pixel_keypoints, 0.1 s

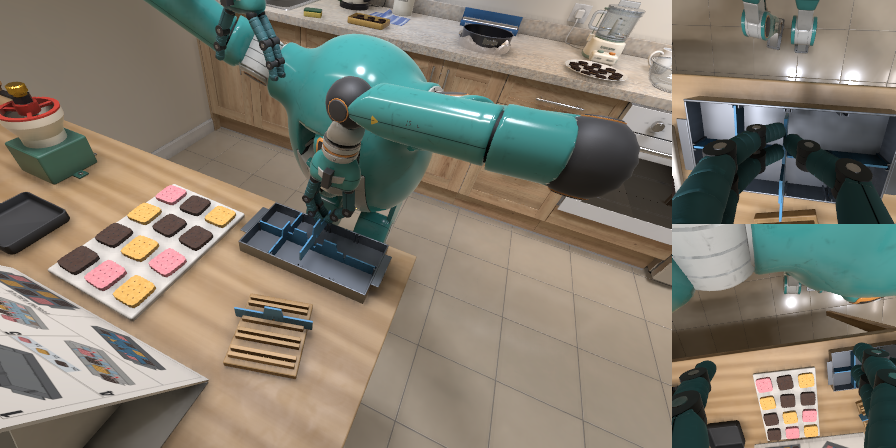R -177 -325 671, -8 72 69, 86 40 -32, 126, tips 0 -75 146, 12 74 147, -12 74 147. L -20 -16 652, -17 67 72, 89 42 -17, 0, tips 0 8 145, 12 -6 146, -12 -6 146. Base. Camera 510, 8 -72 -69

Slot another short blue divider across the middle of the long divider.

R405151500 L500416504t500487493i500512495m500511495
